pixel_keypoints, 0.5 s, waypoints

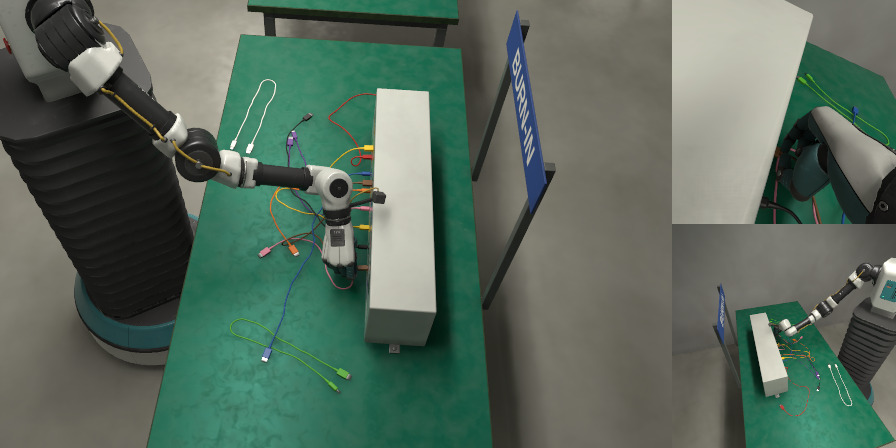R 45 112 1518, 26 59 77, -15 81 -57, 0, tips 15 38 106, 19 51 108, 7 44 66, -10 42 59, -21 41 54. Base. Camera 1344, 3 -57 -82

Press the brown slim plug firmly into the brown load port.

R504526501517562500516572500t506521486i505480484m500501499r500500499l500500499 B500500500
